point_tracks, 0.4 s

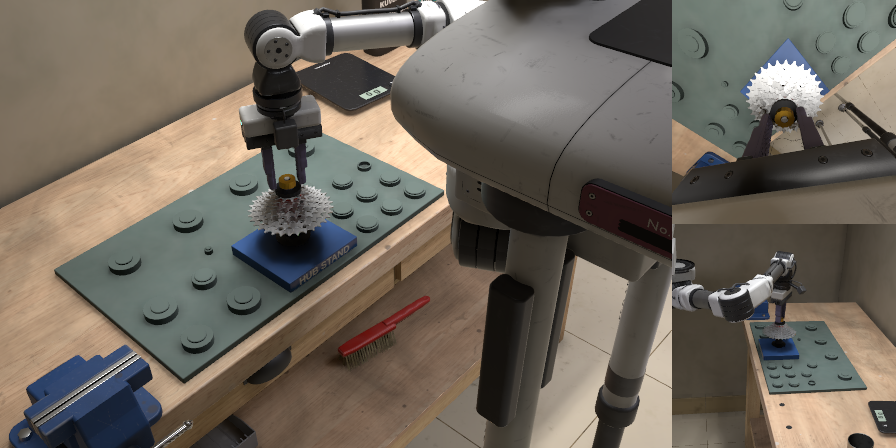R -75 -71 1200, 5 79 61, 96 -20 18, 35. Base. Camera 840, -6 -79 -62
0: (278.2, 106.5, 1.127)
1: (267.8, 179.5, 1.195)
2: (302.8, 172.8, 1.205)
base: (0.000, 0.000, 0.000)

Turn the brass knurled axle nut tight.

0: (298.3, 65.6, 1.098)
1: (273.1, 145.1, 1.163)
2: (335.1, 133.8, 1.180)
